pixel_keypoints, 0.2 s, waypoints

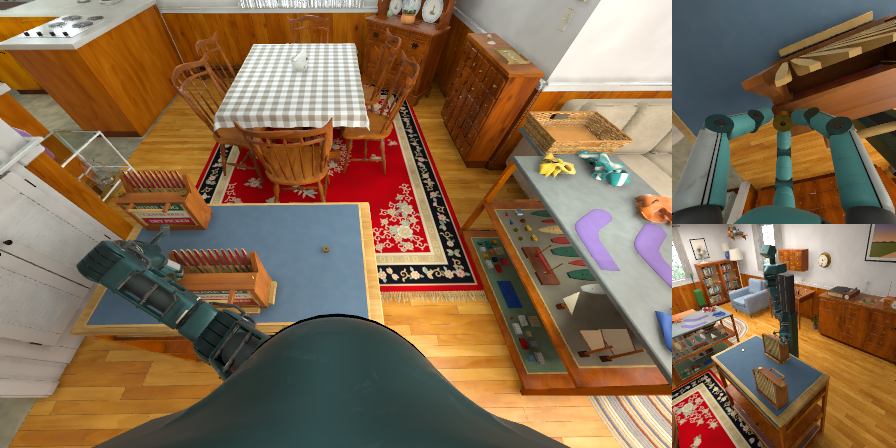R -473 152 665, 0 54 84, 65 64 -41, 24, tips 0 -25 153, 16 9 153, -14 8 153. Base. Camera 1692, 0 -59 -81

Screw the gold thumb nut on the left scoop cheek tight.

R303552500332572496333584504t500507497i493496496m508496495 B501500500
